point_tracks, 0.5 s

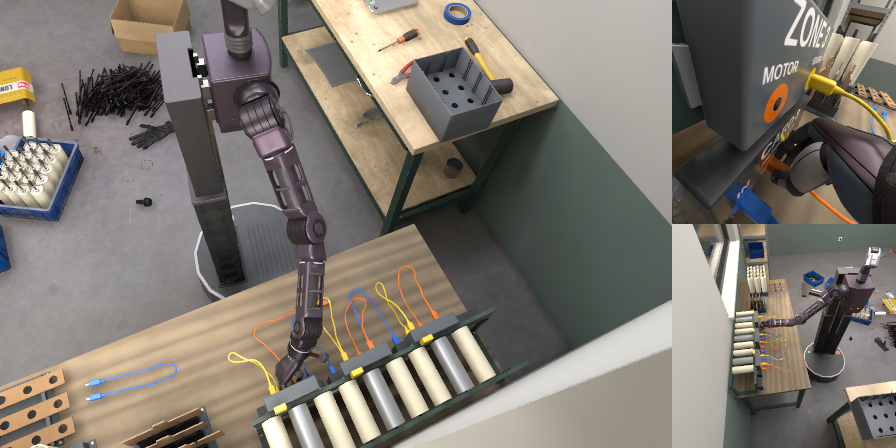R -115 460 1365, 18 76 62, -82 46 -32, 9, tips 11 28 104, 19 51 104, 3 49 105, -9 36 47, -18 35 43. Base. Camera 2232, 8 -48 -87
0: (283.2, 362.1, 1.290)
1: (298.4, 384.0, 1.369)
2: (289.4, 390.0, 1.360)
3: (0.011, 0.028, 0.104)
4: (0.019, 0.051, 0.104)
5: (0.003, 0.049, 0.105)
6: (-0.009, 0.036, 0.047)
7: (-0.018, 0.035, 0.043)
base: (0.000, 0.000, 0.000)

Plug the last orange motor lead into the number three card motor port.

0: (283.9, 361.4, 1.293)
1: (297.8, 384.3, 1.370)
2: (291.8, 388.5, 1.364)
3: (0.011, 0.031, 0.103)
5: (0.004, 0.048, 0.104)
6: (-0.009, 0.035, 0.047)
base: (0.000, 0.000, 0.001)
